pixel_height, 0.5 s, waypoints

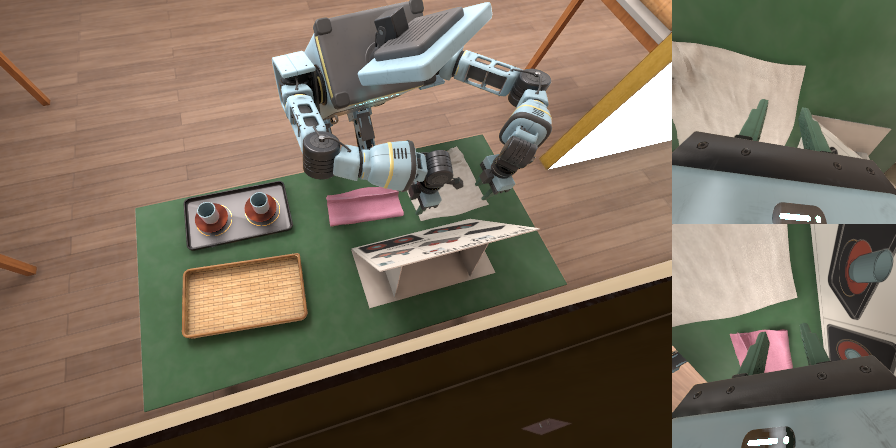R 298 916 478, 0 100 0, 24 0 -97, 44. L 525 915 536, 0 100 1, 24 1 -97, 44. Base. Camera 999, 4 91 40, 100 -4 0

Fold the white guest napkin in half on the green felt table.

R415203084500500500500 L481189085500500500500 B509512514
